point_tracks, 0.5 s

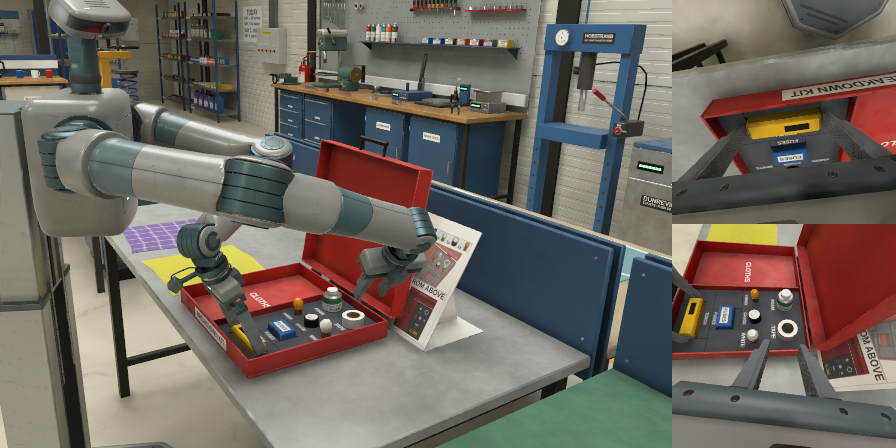R 75 148 1300, -27 53 81, 92 -10 37, 47. L -202 248 1330, 30 83 48, -53 -27 80, 128. Base. Camera 1513, 2 -95 -31
0: (387.5, 264.8, 1.203)
1: (355.1, 292.6, 1.288)
2: (382.6, 288.3, 1.312)
10: (224.5, 292.5, 1.273)
11: (232.3, 320.4, 1.389)
12: (259.2, 348.3, 1.270)
base: (0.000, 0.000, 0.000)

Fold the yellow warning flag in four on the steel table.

0: (381.0, 253.4, 1.243)
1: (350.8, 291.7, 1.305)
2: (371.3, 281.5, 1.345)
10: (223.5, 264.8, 1.254)
11: (231.5, 295.4, 1.371)
12: (258.7, 321.4, 1.252)
